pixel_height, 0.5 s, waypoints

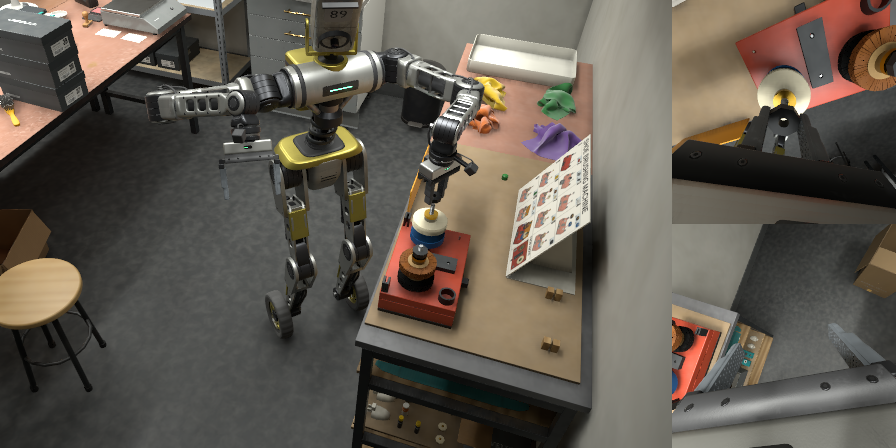R -170 881 1073, 11 82 -56, -98 0 -20, 110. L 297 985 1203, 0 100 0, -78 0 -63, 36. Base. Camera 1232, 2 67 74, 100 -3 0

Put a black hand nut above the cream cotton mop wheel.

R251191351 L433200233500500500490 B500500500
